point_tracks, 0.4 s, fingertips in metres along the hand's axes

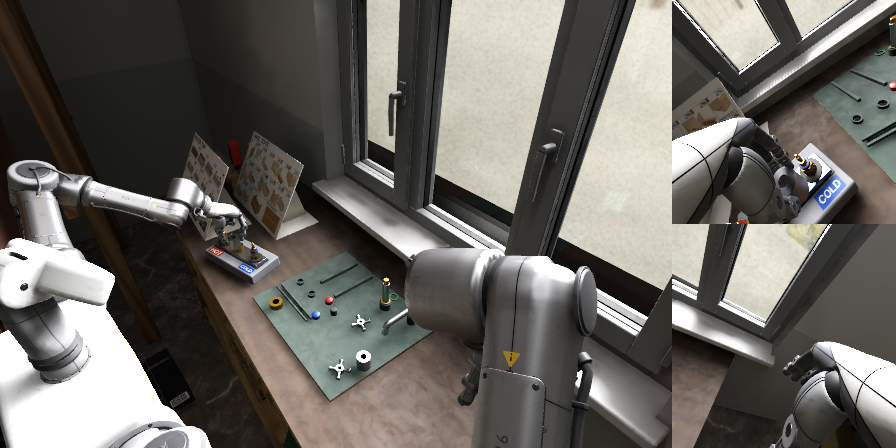R 218 197 513, 5 82 58, 96 -20 20, 104, tips 9 -10 133, 25 112 135, 7 113 135, -11 113 131. L -329 46 1286, 6 82 56, -76 40 -51, 30, tips 15 -26 134, 26 -72 135, 6 -73 135, -11 -47 60. Base. Camera 1690, -5 -82 -57
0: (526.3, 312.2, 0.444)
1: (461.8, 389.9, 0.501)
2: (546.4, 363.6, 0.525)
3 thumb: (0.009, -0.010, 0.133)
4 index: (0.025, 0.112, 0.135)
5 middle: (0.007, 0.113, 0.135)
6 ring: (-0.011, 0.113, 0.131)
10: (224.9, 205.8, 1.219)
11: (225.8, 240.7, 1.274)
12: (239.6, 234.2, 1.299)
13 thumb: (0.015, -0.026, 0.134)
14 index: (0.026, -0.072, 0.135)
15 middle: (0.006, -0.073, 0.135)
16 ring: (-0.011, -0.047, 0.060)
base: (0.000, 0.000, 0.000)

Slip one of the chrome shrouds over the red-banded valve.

0: (526.3, 312.0, 0.444)
1: (461.7, 389.7, 0.501)
2: (546.4, 363.4, 0.525)
10: (213.4, 189.1, 1.277)
11: (217.2, 222.6, 1.334)
12: (225.8, 217.7, 1.356)
13 thumb: (0.014, -0.037, 0.132)
14 index: (0.025, -0.066, 0.134)
15 middle: (0.007, -0.069, 0.133)
16 ring: (-0.011, -0.046, 0.060)
